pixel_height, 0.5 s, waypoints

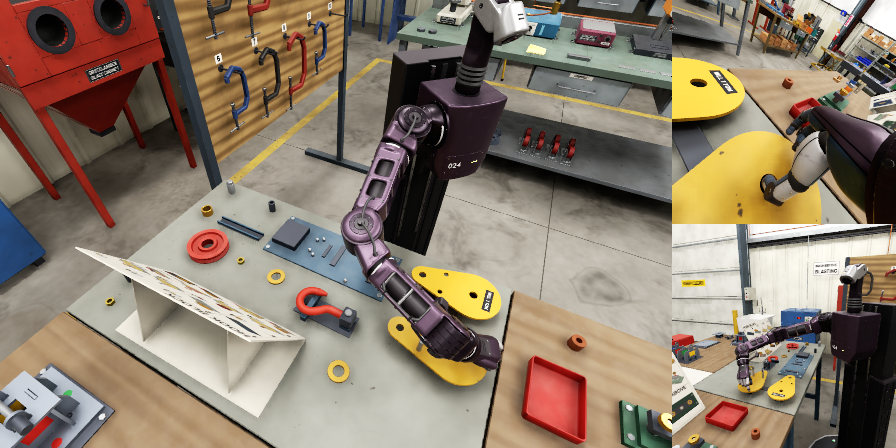R 323 743 344, 8 97 22, 100 -7 -6, 42, tips 13 2 98, 13 76 99, 5 37 62, -8 34 55, -18 33 50. Base. Camera 787, 1 71 71, 100 -2 0

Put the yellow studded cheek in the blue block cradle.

R473353022500501500499t500500500i500501500m500500500r500500500l500500500 B500500500
